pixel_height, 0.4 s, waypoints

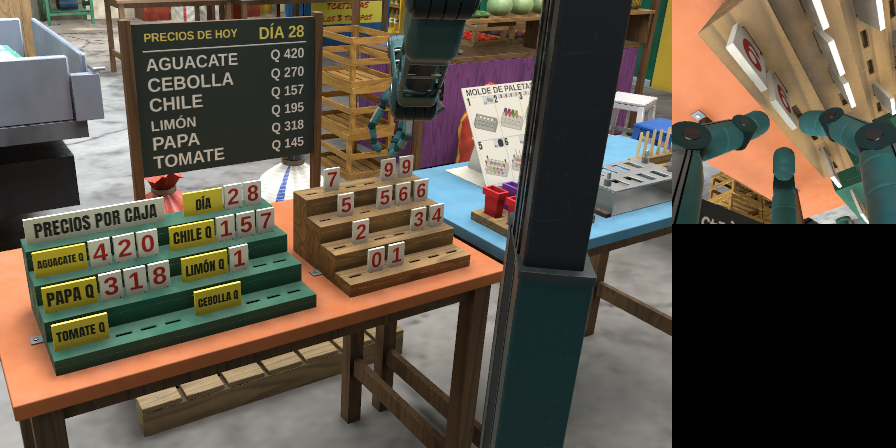R 135 481 1599, -22 96 -14, -47 -23 -85, 27, tips 0 -22 153, 19 11 152, -19 11 152. Base. Camera 709, 1 39 92, 100 -2 0

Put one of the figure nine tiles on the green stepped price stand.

R387161194501500500501t500500499i500500500m500500500 B500500500
